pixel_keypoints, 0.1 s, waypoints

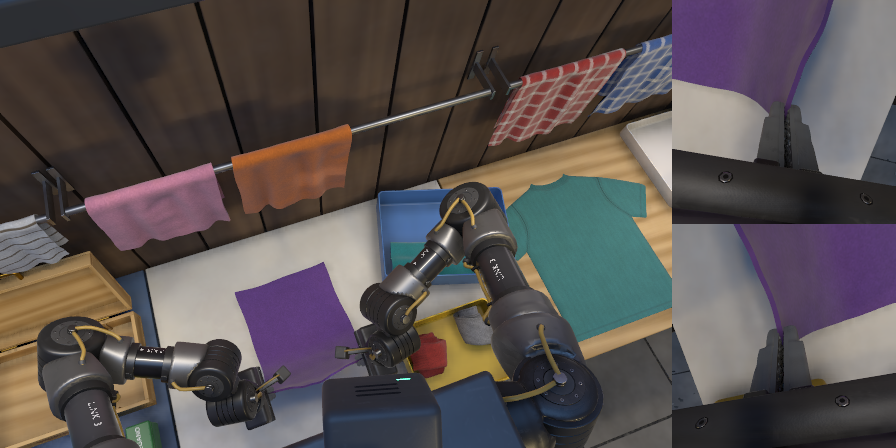R 57 306 1128, -26 40 88, -34 -89 30, 3. L -147 372 1096, 19 24 95, 34 89 -30, 3. Camera 1284, 0 -42 -91

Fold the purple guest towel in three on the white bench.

R544695494529717493525707492 L415768495436770494434759493
